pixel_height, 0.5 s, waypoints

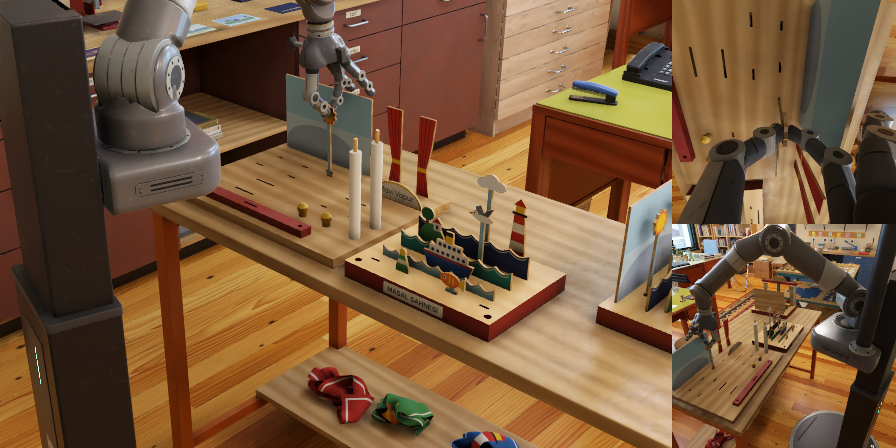R -16 721 2071, 9 99 9, 68 -12 72, 0, tips 0 -10 175, 30 111 168, 0 11 177, -30 113 166. Base. Camera 917, 0 44 90, 100 0 0

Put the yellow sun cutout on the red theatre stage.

R327099213500500500500t500528483i500496503m500456471r500486508 B501500500
